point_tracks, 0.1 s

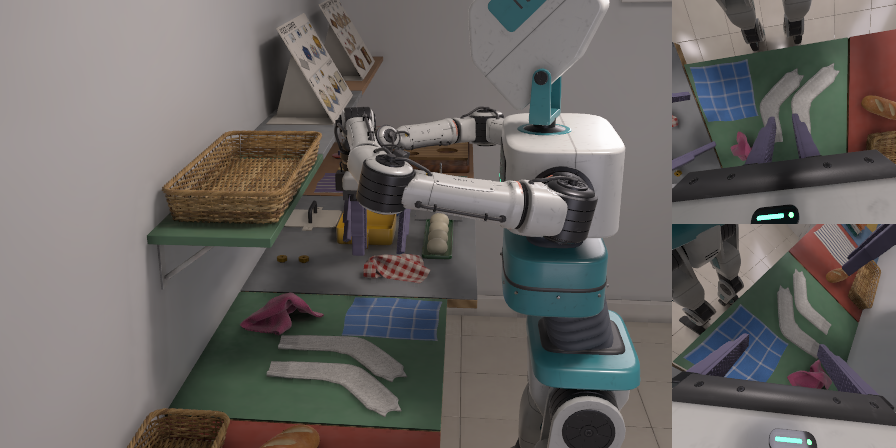R 89 42 2007, -10 94 -31, -91 -22 -37, 128. L 49 45 1790, 3 95 32, -14 32 -94, 30. Base. Camera 892, -2 -95 -33
0: (377.9, 192.7, 2.045)
1: (401.6, 247.7, 2.034)
2: (344.7, 234.3, 1.980)
10: (357.6, 189.2, 1.751)
11: (357.1, 249.3, 1.766)
12: (360.0, 240.9, 1.813)
base: (0.000, 0.000, 0.000)

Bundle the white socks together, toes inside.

0: (374.9, 197.9, 2.020)
1: (400.9, 252.8, 2.010)
2: (342.3, 242.1, 1.958)
10: (357.5, 189.0, 1.751)
11: (357.0, 249.0, 1.766)
12: (359.9, 240.6, 1.813)
